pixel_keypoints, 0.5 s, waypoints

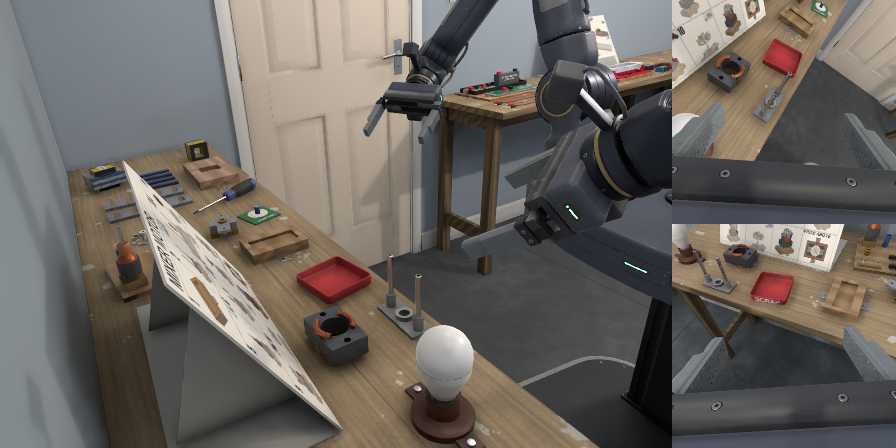R 117 -182 967, -45 80 -40, -83 -21 51, 110. L 174 -15 519, -48 29 83, 55 -63 54, 110. Camera 449, -7 -90 -43

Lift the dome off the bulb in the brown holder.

R556316386571405397505392394 L750412484664457484638575446
